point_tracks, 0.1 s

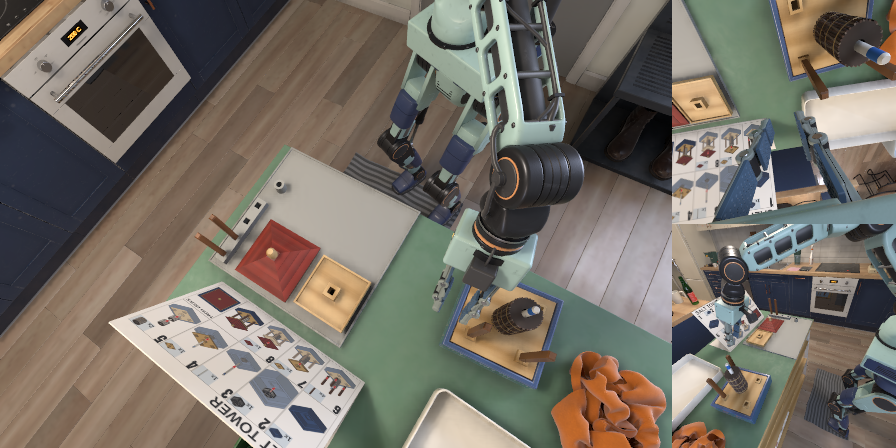R 192 132 601, -6 65 76, 88 39 -27, 33. Base. Camera 879, -13 -36 -93
0: (479.3, 262.1, 0.511)
1: (437.7, 297.2, 0.608)
2: (469.3, 311.8, 0.594)
base: (0.000, 0.000, 0.000)

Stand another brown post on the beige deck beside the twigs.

0: (441.0, 248.1, 0.530)
1: (406.5, 284.1, 0.628)
2: (436.3, 298.2, 0.614)
